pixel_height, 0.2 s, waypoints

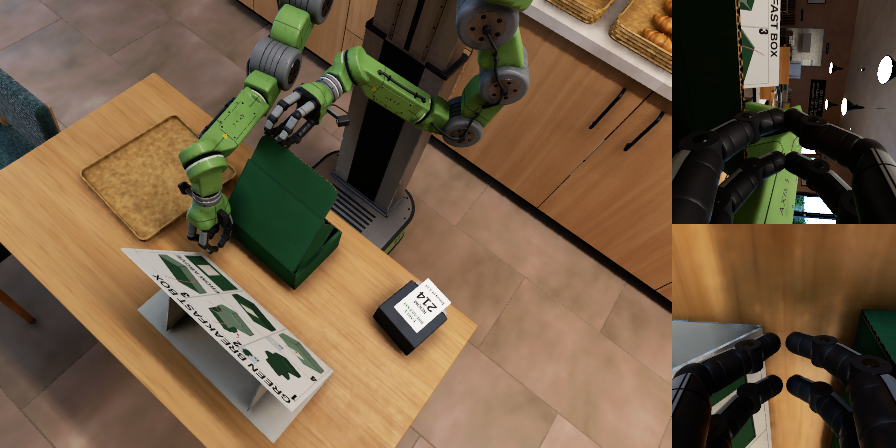R -165 1039 494, 0 98 -22, 63 17 76, 3, tips 18 -10 146, 18 9 146, -18 9 146, -18 -9 147. L -25 784 624, -64 6 -77, -3 -100 -5, 0, tips 18 6 146, 18 -6 145, -18 -5 146, -18 8 146. Base. Camera 1084, 11 88 47, 99 -12 0

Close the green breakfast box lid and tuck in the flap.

R212240045500500500501t500500500i500500500m500500501r500500500 L276136291500500500500t500497498i500502499m500504499r500497498 B500500500
